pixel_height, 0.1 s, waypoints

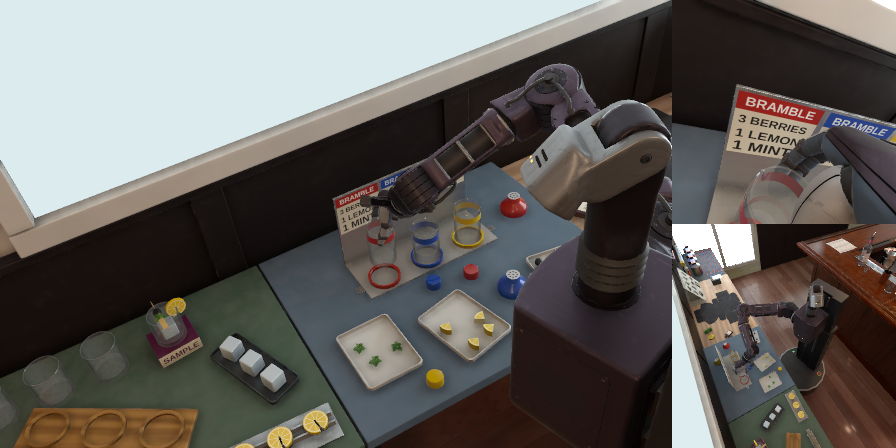R -35 824 943, -34 94 -1, -3 0 100, 49, tips 12 6 105, 20 68 105, 5 69 105, -8 35 47, -18 35 43. Base. Camera 966, -9 64 76, 99 14 0

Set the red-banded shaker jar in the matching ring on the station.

R379239111500500501485t502519498i499490499m500490498r500500500l501499501 B500501500
